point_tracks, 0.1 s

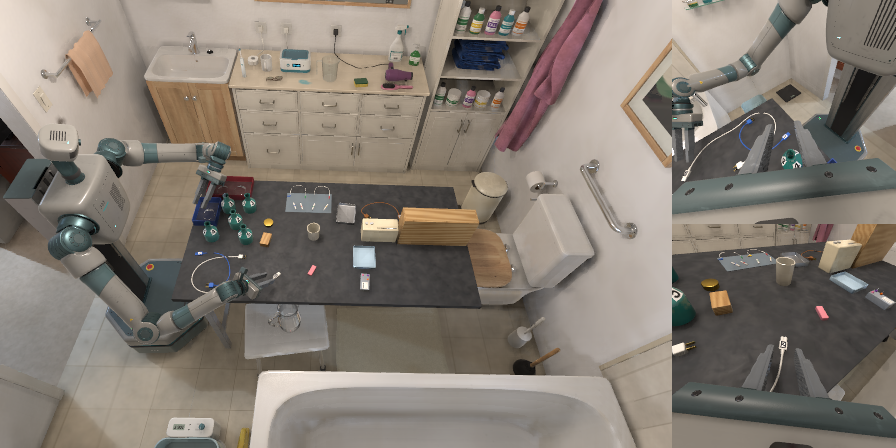R -315 252 1710, 48 -8 88, 75 55 -36, 38. L -619 -92 1678, -41 91 10, -86 -42 28, 39. Base. Camera 1592, 4 -59 -81
0: (249.4, 283.0, 1.605)
1: (262.8, 273.6, 1.721)
2: (271.4, 281.1, 1.700)
10: (208.8, 178.5, 1.666)
11: (193.9, 200.1, 1.686)
12: (203.7, 205.4, 1.669)
base: (0.000, 0.000, 0.000)

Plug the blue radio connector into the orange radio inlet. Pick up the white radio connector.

0: (249.4, 283.1, 1.605)
1: (262.7, 273.6, 1.720)
2: (271.4, 281.1, 1.700)
10: (209.7, 187.7, 1.662)
11: (193.2, 206.7, 1.692)
12: (201.1, 213.6, 1.670)
